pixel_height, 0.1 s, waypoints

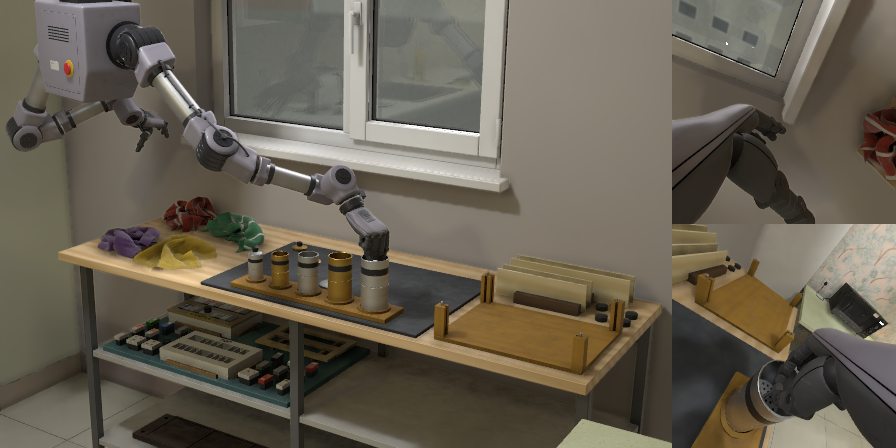R 103 813 2415, 2 100 -2, 77 -3 -63, 0, tips 15 36 124, 21 56 125, 5 45 63, -12 43 55, -28 40 51. L -612 685 3270, -21 81 56, -65 31 -69, 96, tips 15 12 123, 26 -105 124, 5 -106 125, -16 -106 122, -40 -102 103. Base. Camera 970, 0 28 96, 100 -1 0

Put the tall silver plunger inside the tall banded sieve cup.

R374261154500500500500t503510497i499490496m500499501r500500500l500500500 L151140286 B500500500
